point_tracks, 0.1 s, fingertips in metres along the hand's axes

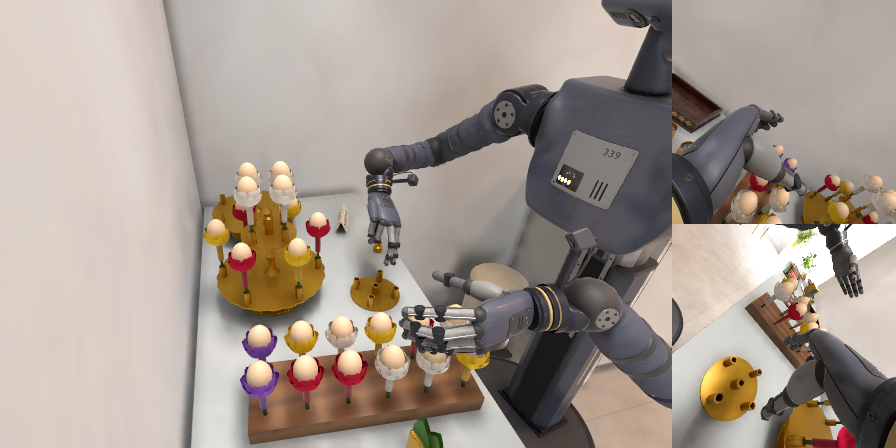R 109 63 930, -23 93 30, 30 36 -88, 96, tips 15 -12 123, 24 105 124, 6 106 125, -10 40 67, -22 39 60. L 128 100 533, -84 -17 51, 54 -35 77, 96, tips 15 12 123, 21 -106 124, 4 -106 125, -13 -107 122, -28 -104 102. Base. Camera 691, 3 -85 -53
0: (392.6, 202.7, 0.894)
1: (370.3, 239.2, 0.981)
2: (389.5, 259.0, 0.879)
3 thumb: (0.015, -0.012, 0.123)
4 index: (0.024, 0.105, 0.124)
5 middle: (0.006, 0.106, 0.125)
6 ring: (-0.010, 0.040, 0.067)
7 little: (-0.022, 0.039, 0.060)
10: (518.2, 319.2, 0.472)
11: (438.7, 275.4, 0.578)
12: (409.7, 316.0, 0.488)
13 thumb: (0.015, 0.012, 0.123)
14 index: (0.021, -0.106, 0.124)
15 middle: (0.004, -0.106, 0.125)
16 ring: (-0.013, -0.107, 0.122)
17 little: (-0.028, -0.104, 0.102)
base: (0.000, 0.000, 0.000)

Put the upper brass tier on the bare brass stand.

0: (392.0, 208.7, 0.902)
1: (370.6, 244.9, 0.985)
2: (387.6, 263.5, 0.893)
3 thumb: (0.015, 0.000, 0.124)
4 index: (0.024, 0.090, 0.125)
5 middle: (0.006, 0.094, 0.125)
6 ring: (-0.010, 0.040, 0.066)
7 little: (-0.021, 0.039, 0.060)
10: (518.3, 319.2, 0.472)
11: (438.8, 275.3, 0.577)
12: (409.8, 315.9, 0.488)
